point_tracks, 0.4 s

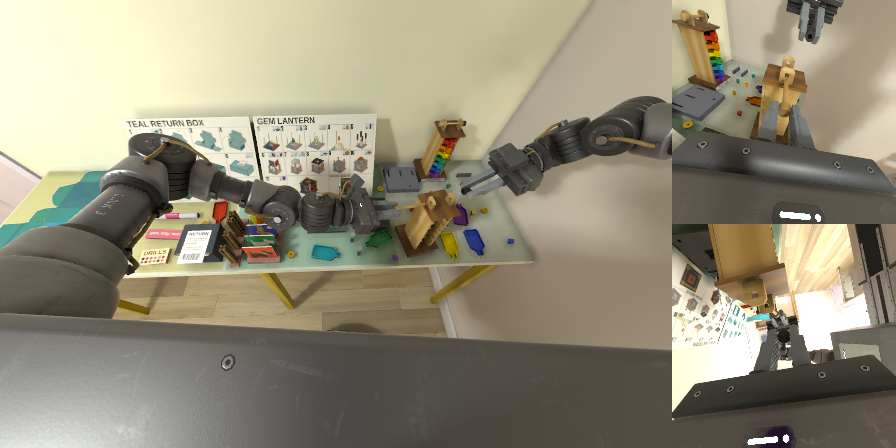R 322 -82 539, -84 44 31, 24 82 -52, 17. L 151 -38 584, 94 -6 35, 24 82 -52, 17. Base. Camera 710, 0 -53 -85
0: (523.8, 162.6, 0.502)
1: (464.7, 183.2, 0.549)
2: (473.1, 194.5, 0.530)
10: (351.1, 210.1, 0.542)
11: (395.8, 214.1, 0.574)
12: (390.5, 203.0, 0.593)
base: (0.000, 0.000, 0.000)

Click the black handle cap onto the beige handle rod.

0: (514.5, 171.0, 0.570)
1: (464.1, 191.0, 0.613)
2: (468.1, 196.6, 0.602)
10: (351.2, 210.1, 0.543)
11: (394.6, 211.5, 0.579)
12: (391.7, 205.5, 0.589)
